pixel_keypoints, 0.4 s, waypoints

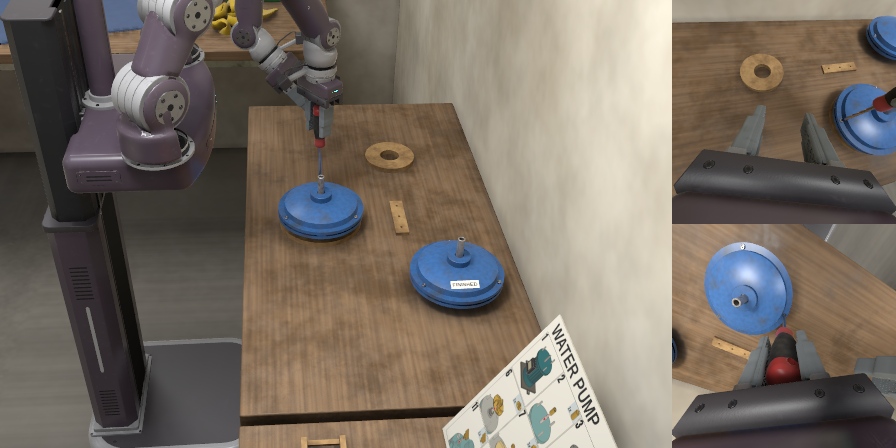R -38 -213 1720, -3 80 60, -67 -46 58, 33. L -54 -291 1866, 68 67 29, -26 59 -76, 48. Base. Camera 1080, 2 -79 -61

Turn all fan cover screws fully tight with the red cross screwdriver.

R482281502486362502477348502 L442262500
